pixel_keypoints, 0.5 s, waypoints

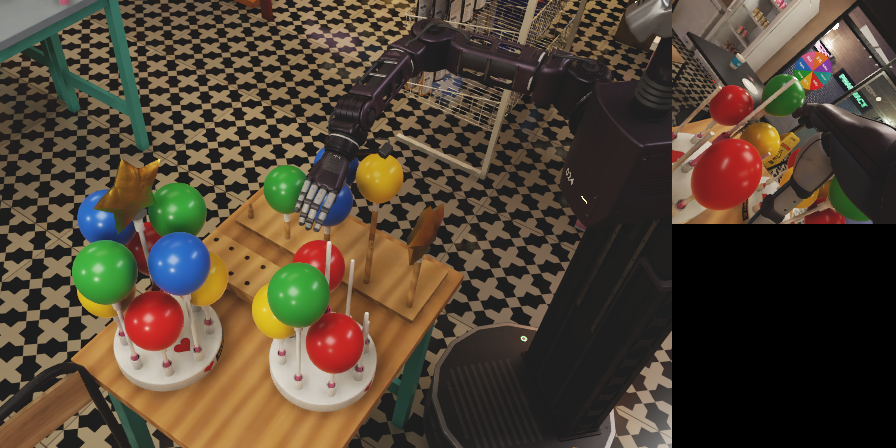R -24 -13 1210, -27 85 45, -25 39 -89, 81, tips 12 -28 93, 18 107 93, 3 107 94, -10 108 91, -25 102 73. Base. Camera 1204, 4 -67 -74

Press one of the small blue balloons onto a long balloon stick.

R502405499493476500471504503t500499499i500500500m500500501r499499500l500500500 B500500500
